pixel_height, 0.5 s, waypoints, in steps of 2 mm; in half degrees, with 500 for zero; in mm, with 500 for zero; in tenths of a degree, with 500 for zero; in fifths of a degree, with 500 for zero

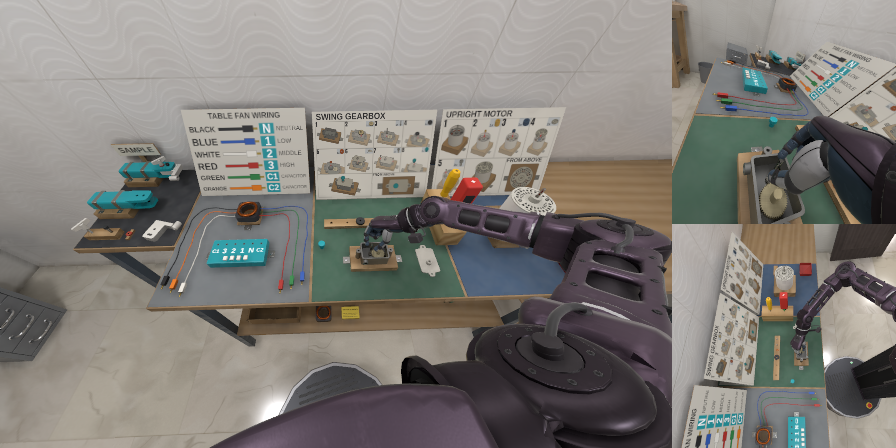R 102 544 347, -25 94 -24, -80 -6 59, 8, tips 13 25 105, 13 54 106, 6 37 60, -8 35 53, -18 34 47. Base. Head -17 52. Camera 1449, 0 79 61, 100 0 0

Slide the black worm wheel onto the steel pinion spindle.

R372234467499500499518t500488500i500513500m500500502r500499502l500500502 B500500500
